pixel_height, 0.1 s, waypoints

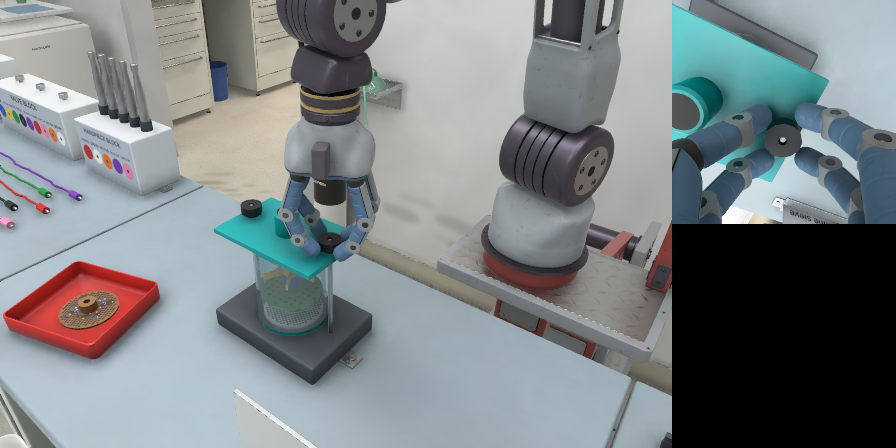R -6 331 495, -1 100 1, 98 1 -21, 16, tips 18 -16 147, 18 16 147, -18 15 147, -18 -16 146. Base. Camera 511, 0 53 85, 100 0 0

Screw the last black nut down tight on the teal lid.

R329236180500445499499t500502500i500498500m500498500r500500500 B500501500
